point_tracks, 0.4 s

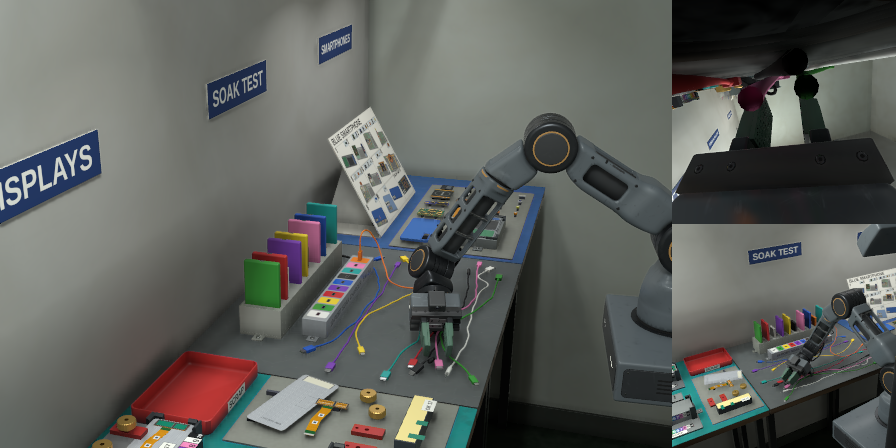R 189 227 1634, -1 76 -66, 100 1 0, 30. Base. Camera 802, 0 -94 -34
0: (432.4, 292.8, 1.713)
1: (423.2, 344.8, 1.634)
2: (450.2, 345.0, 1.634)
base: (0.000, 0.000, 0.000)

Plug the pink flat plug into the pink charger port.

0: (434.2, 296.0, 1.714)
1: (427.2, 347.9, 1.635)
2: (448.9, 348.2, 1.635)
